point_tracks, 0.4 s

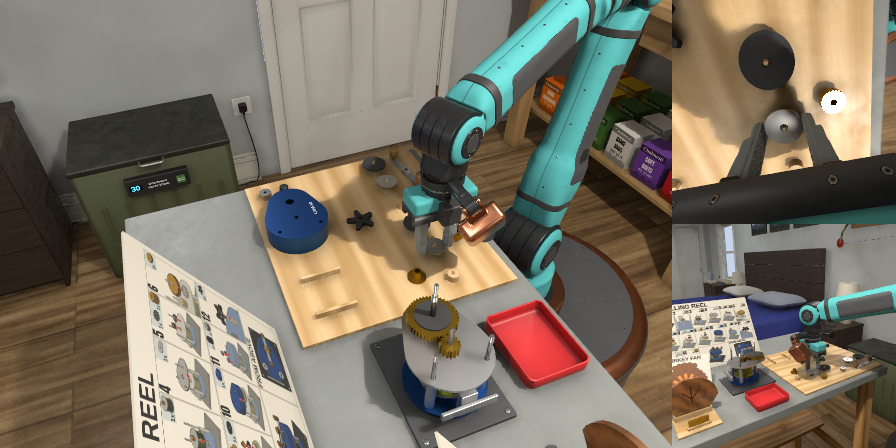R 172 32 901, 4 75 66, 94 -25 23, 41. Camera 1510, -4 -75 -66
0: (439.9, 187.0, 0.821)
1: (417.6, 246.2, 0.894)
2: (449.0, 237.1, 0.908)

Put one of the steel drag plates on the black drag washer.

0: (442.4, 170.1, 0.799)
1: (421.4, 231.6, 0.873)
2: (449.3, 223.8, 0.885)
